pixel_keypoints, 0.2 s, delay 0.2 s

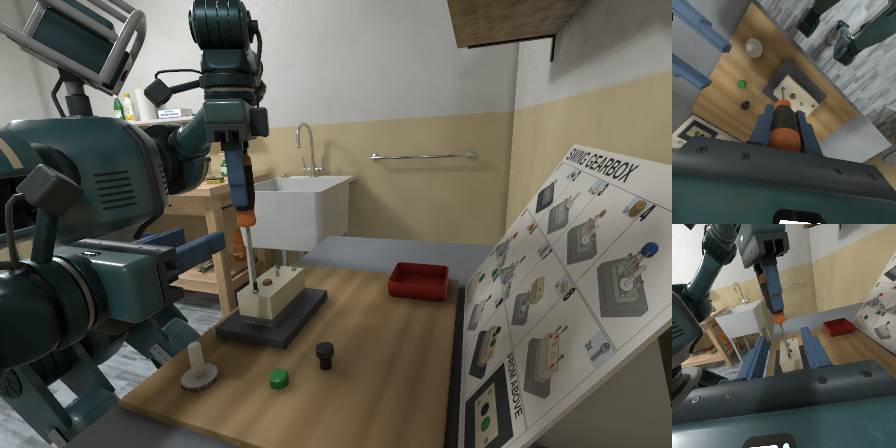R -157 19 376, 36 -27 89, 93 5 -36, 46. L -131 -41 474, 4 96 27, -12 -26 96, 29. Base. Camera 1159, -6 -96 -26

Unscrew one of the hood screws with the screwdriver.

R246596499 L395326502401461460412462537 B500500500
